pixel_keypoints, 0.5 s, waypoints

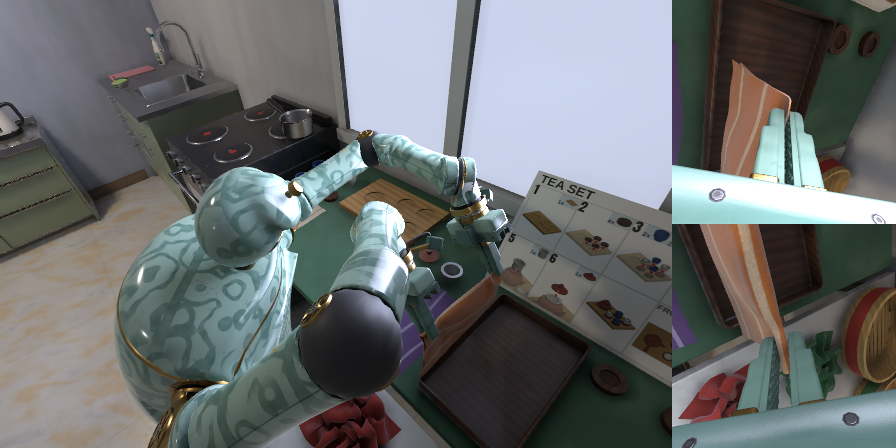R 164 190 605, 46 88 15, 44 -8 -89, 10. L 327 92 695, 45 88 15, 45 -8 -89, 3. Base. Camera 1519, -12 -76 -64

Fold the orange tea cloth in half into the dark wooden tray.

R563571499587654497596659504 L636487498662565504654565496 B500500500
